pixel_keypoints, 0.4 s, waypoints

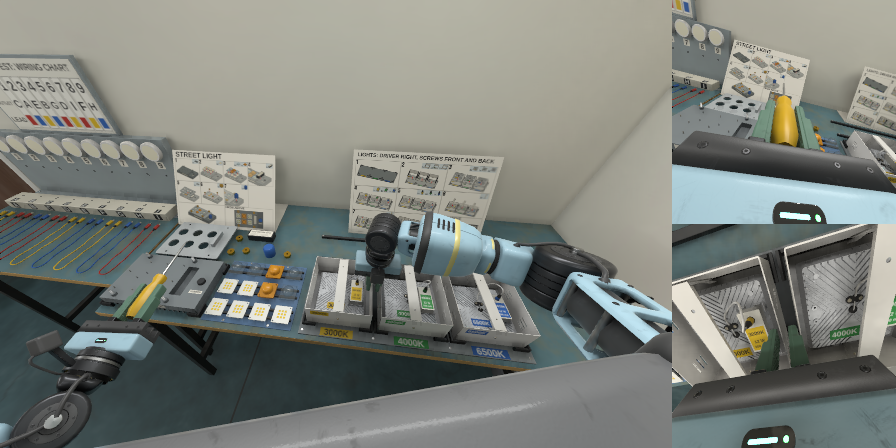R 105 177 638, -1 75 66, 99 9 -9, 14. L -387 140 467, 4 -67 74, 100 2 -3, 26. Base. Head -8 42. Camera 638, 0 -74 -67

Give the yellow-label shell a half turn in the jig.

R540555515529594514541596514 L270693500320599500311598499 E499499
